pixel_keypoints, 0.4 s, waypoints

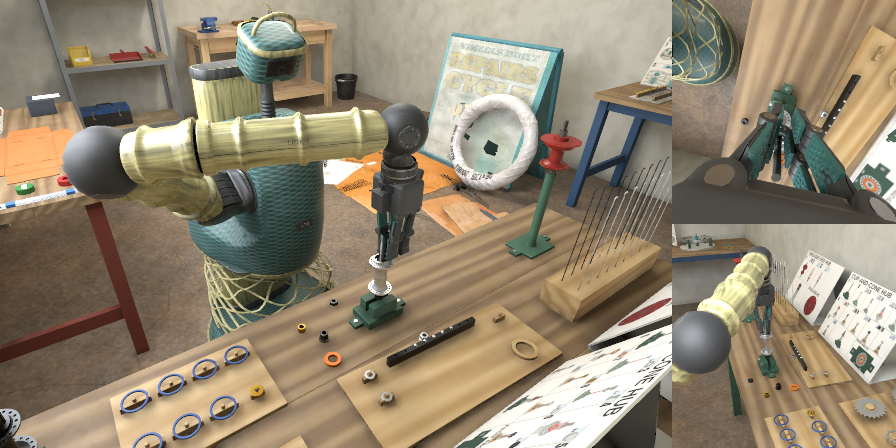R 112 42 813, 1 86 52, 58 41 -70, 13. Base. Camera 622, 0 -85 -52

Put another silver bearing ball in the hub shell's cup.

R579447508566523509581535505 B500500500
